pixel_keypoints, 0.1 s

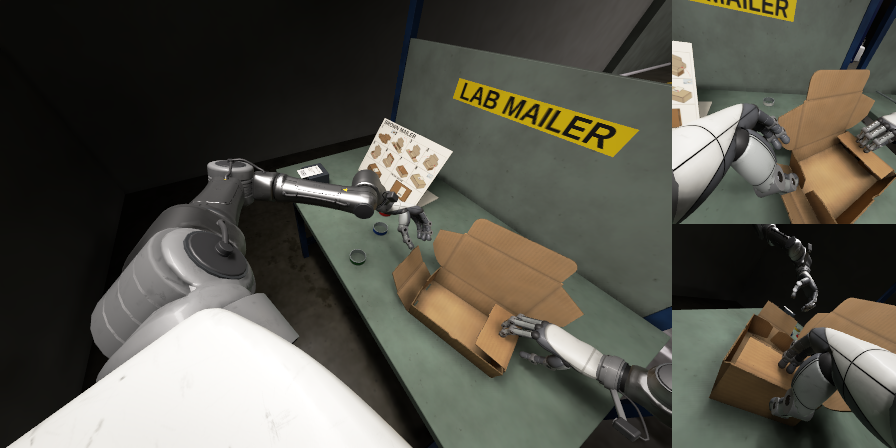R 464 310 579, -21 44 88, -53 -80 27, 47, tips 13 19 134, 25 83 135, 6 83 135, -11 83 131. L 248 49 673, 34 93 13, -83 36 -43, 48, tips 14 -20 134, 25 -84 135, 6 -83 135, -11 -85 131. Base. Camera 1566, 0 -70 -72

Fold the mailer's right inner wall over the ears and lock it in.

R728680503688699500667657504t500500500i500500500m500499500r500500500 L569480445567545464587531460t499502500i500499500m500499500r500501500 B500500500
